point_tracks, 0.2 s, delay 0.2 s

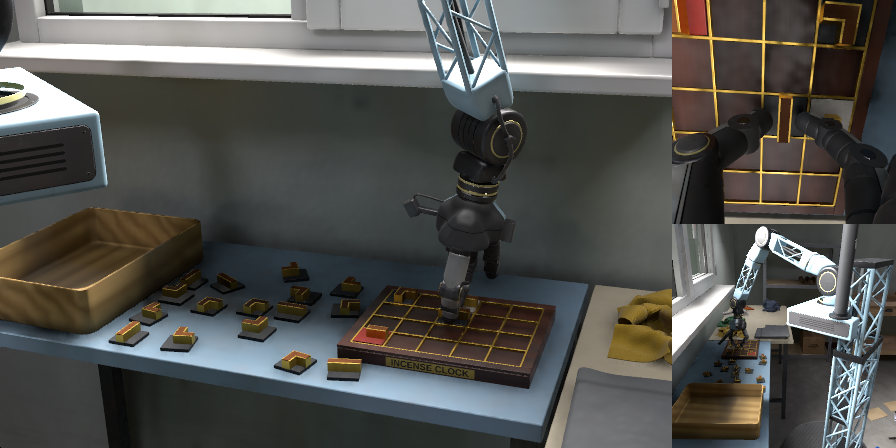R 183 120 1378, -12 91 39, 36 -33 87, 21, tips 0 -23 176, 30 122 159, 0 21 178, -30 122 159. Camera 624, -3 -94 -33
0: (468.0, 230.0, 1.331)
1: (450.9, 306.4, 1.360)
2: (457.4, 295.7, 1.396)
3: (0.000, -0.023, 0.176)
4: (0.030, 0.122, 0.159)
5: (0.000, 0.021, 0.178)
6: (-0.030, 0.122, 0.159)

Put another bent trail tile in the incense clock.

0: (441.9, 214.1, 1.327)
1: (430.1, 292.4, 1.353)
2: (436.1, 281.2, 1.391)
3: (0.000, -0.024, 0.176)
4: (0.030, 0.126, 0.155)
5: (0.000, 0.022, 0.178)
6: (-0.030, 0.126, 0.155)
